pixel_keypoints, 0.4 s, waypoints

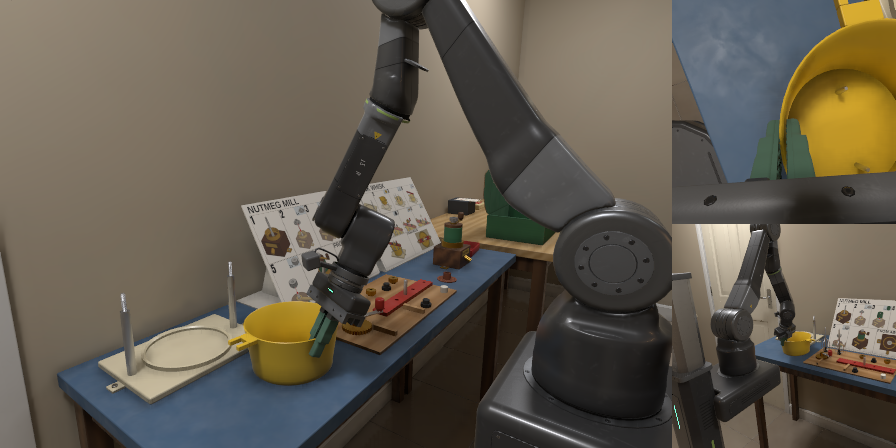R -37 216 715, -42 90 4, -57 -30 76, 4. Base. Camera 434, 0 -98 -21

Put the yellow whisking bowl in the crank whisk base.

R507582496481677499475669494 B500500500
